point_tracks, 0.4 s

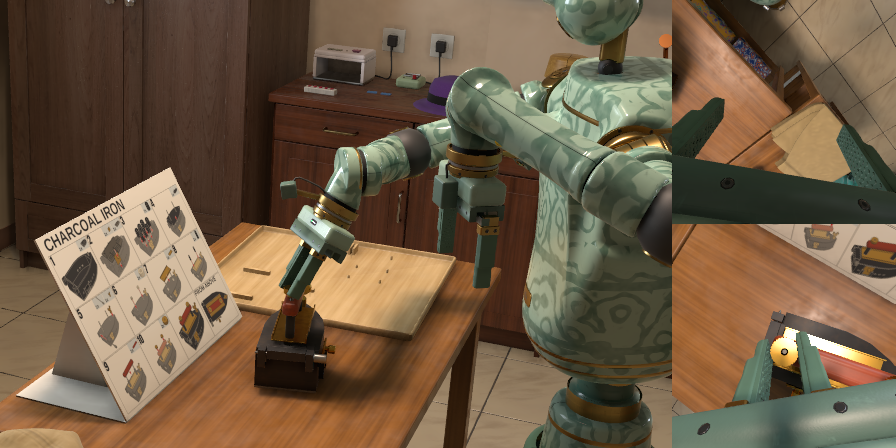R -69 98 1761, -50 86 8, -43 -33 84, 24. L 165 47 1449, -6 94 34, 29 34 -89, 110. Base. Camera 1635, 6 -94 -33
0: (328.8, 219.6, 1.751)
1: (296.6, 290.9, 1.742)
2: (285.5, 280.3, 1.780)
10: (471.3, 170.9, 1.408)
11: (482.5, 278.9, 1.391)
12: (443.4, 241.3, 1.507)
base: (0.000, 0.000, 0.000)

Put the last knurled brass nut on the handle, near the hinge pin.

0: (328.4, 221.8, 1.752)
1: (294.9, 291.7, 1.748)
2: (286.7, 284.0, 1.776)
10: (471.4, 170.8, 1.408)
11: (482.5, 278.8, 1.391)
12: (443.5, 241.3, 1.507)
